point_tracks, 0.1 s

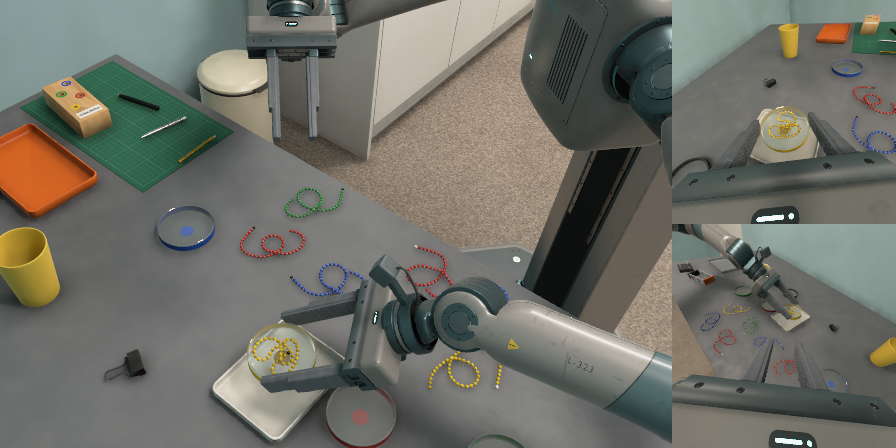R -59 -133 931, 4 99 -13, -100 3 -8, 40. L -67 162 835, -83 25 50, 19 -71 68, 89. Camera 780, 4 -69 -73
0: (290.9, 50.7, 0.946)
1: (314.3, 130.3, 0.933)
2: (272.8, 131.1, 0.928)
10: (361.9, 333.1, 0.776)
11: (292.8, 314.2, 0.872)
12: (271.7, 385.6, 0.798)

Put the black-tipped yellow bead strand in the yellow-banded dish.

0: (291.0, 50.7, 0.946)
1: (314.5, 130.2, 0.933)
2: (273.0, 131.0, 0.928)
10: (361.3, 342.1, 0.778)
11: (290.6, 324.8, 0.871)
12: (271.9, 393.2, 0.800)
